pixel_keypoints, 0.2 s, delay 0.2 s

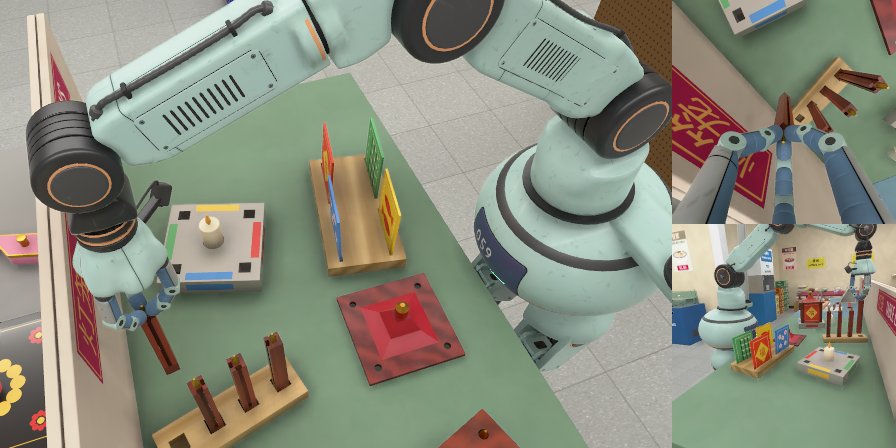R -235 102 675, -3 64 77, 66 59 -46, 4, tips 0 -10 146, 8 5 146, -9 5 146. Base. Camera 1630, 1 -62 -78

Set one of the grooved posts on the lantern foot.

R286429593308516580313530583t500510495i487493492m513492492 B500500500
